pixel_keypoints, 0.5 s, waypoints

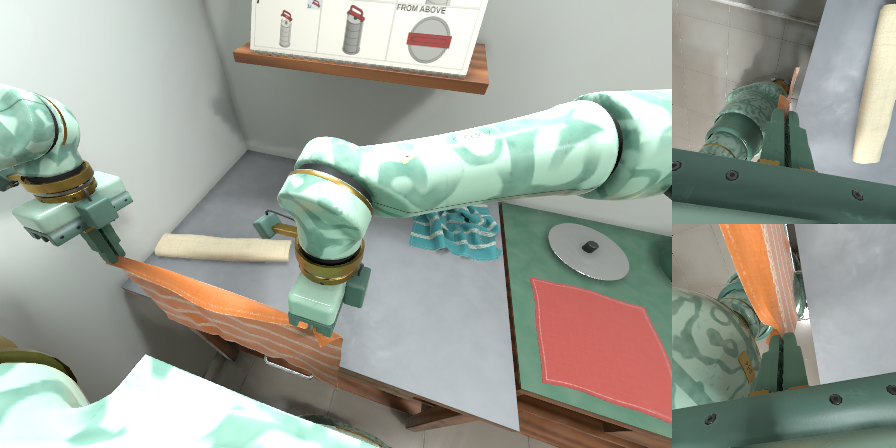R -14 133 359, -6 77 64, 30 -60 74, 2. L -367 48 435, -5 77 64, 31 -59 74, 2. Base. Head 18 50. Camera 1390, 0 -64 -77

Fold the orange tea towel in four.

R506519645500604641505583638 L274432616316505610309516624 B500500500
